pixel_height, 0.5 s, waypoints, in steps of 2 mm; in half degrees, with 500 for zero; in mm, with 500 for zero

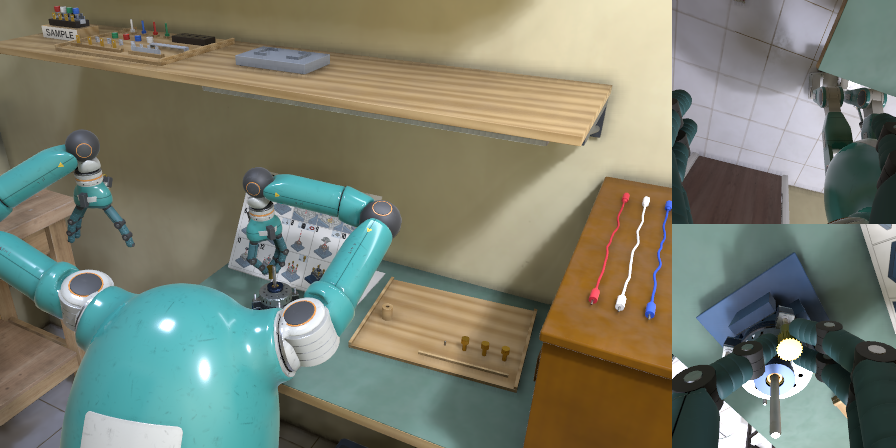R -170 816 1332, 5 100 3, 83 -6 55, 7, tips 0 -12 146, 12 12 146, -12 13 147. L -565 720 1312, 0 100 0, 98 0 -22, 126, tips 0 75 145, 12 -74 147, -12 -74 147. Camera 1815, 0 46 89, 100 0 0

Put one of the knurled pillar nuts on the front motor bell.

R268271493500500500493t500508497i500494498m500493497 L100237547
